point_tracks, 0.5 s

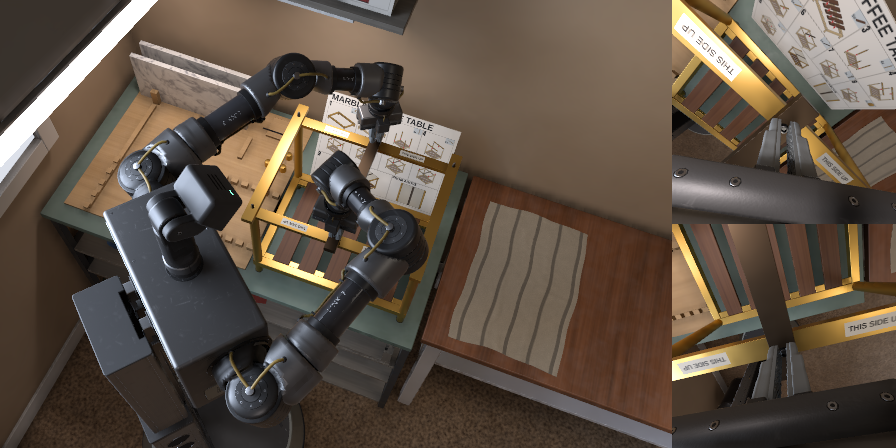R -2 23 1671, -5 49 87, 93 35 -14, 8. L 108 -236 1823, -6 49 87, 97 -18 16, 9. Base. Camera 1849, 5 -49 -87
0: (337.1, 207.9, 1.566)
1: (329.2, 230.2, 1.673)
2: (339.5, 234.1, 1.669)
10: (379.5, 108.2, 1.719)
11: (379.5, 135.5, 1.826)
12: (369.4, 137.2, 1.821)
base: (0.000, 0.000, 0.000)

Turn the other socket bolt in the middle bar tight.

0: (336.5, 207.8, 1.566)
1: (333.7, 228.7, 1.676)
2: (334.3, 235.7, 1.666)
10: (379.4, 108.3, 1.719)
11: (376.7, 139.1, 1.820)
12: (372.0, 134.3, 1.827)
